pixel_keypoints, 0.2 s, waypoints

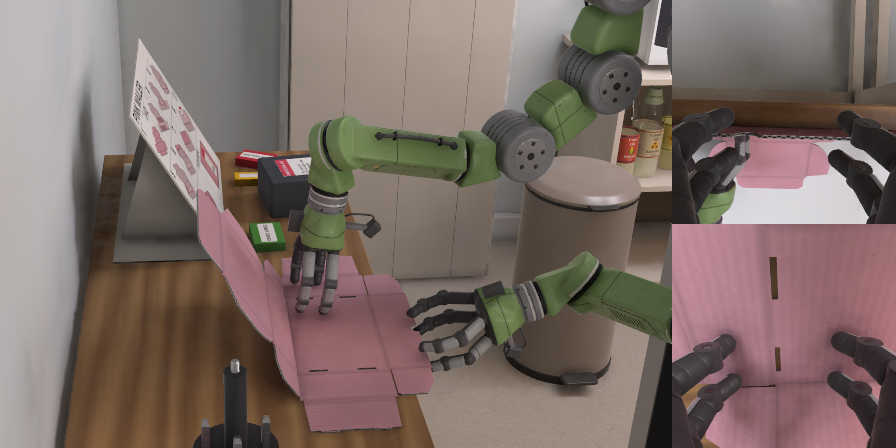R -42 106 1682, -18 89 41, 13 44 -89, 74, tips 19 -45 147, 18 45 146, -18 45 146, -18 -45 146. L 134 172 1595, -94 33 4, 12 45 -88, 81, tips 18 49 147, 18 -47 147, -18 -46 146, -18 47 146. Base. Camera 866, 3 -89 -45

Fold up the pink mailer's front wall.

R487508503470586502477629505t500500500i500500501m500501500r500499500 L654633501585698502573646499t500497500i500502500m500500500r500498500 B500500500
